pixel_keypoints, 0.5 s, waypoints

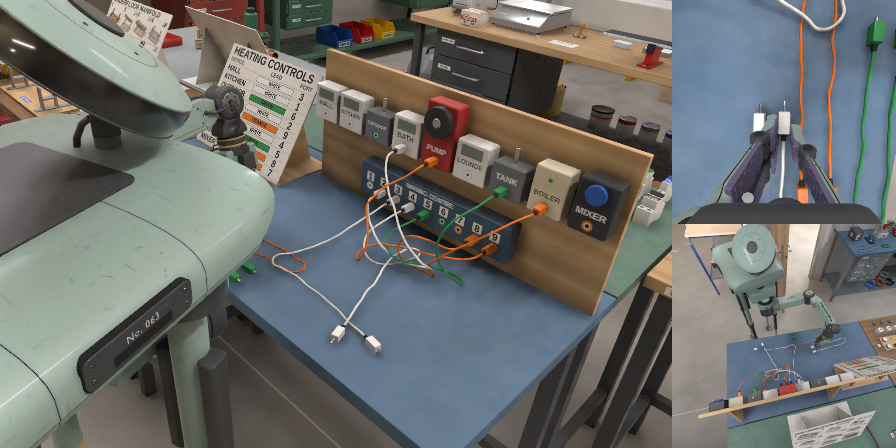R -203 -34 1310, 15 92 37, -63 38 -68, 14. Base. Camera 1558, 5 -85 -52

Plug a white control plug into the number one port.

R434380482448448491447455496
